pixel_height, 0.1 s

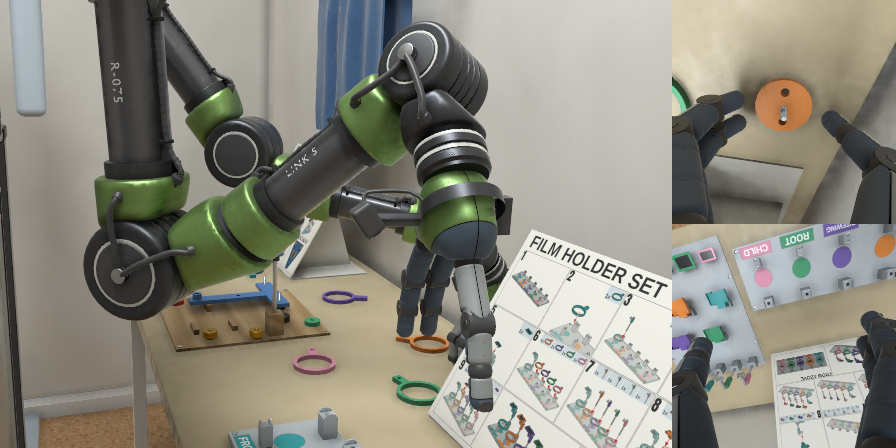R 98 233 571, -1 100 1, -22 -1 98, 126, tips 0 -75 146, 12 74 147, -12 74 147. L 252 458 1082, 0 100 0, 89 0 46, 67, tips 0 43 145, 12 -42 147, -12 -41 146. Base. Camera 481, 1 22 98, 100 -3 0

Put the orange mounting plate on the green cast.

R444351248t500500500i500500500m500500500 L484365016500500500501t500500500i500500500m500500500 B500500500
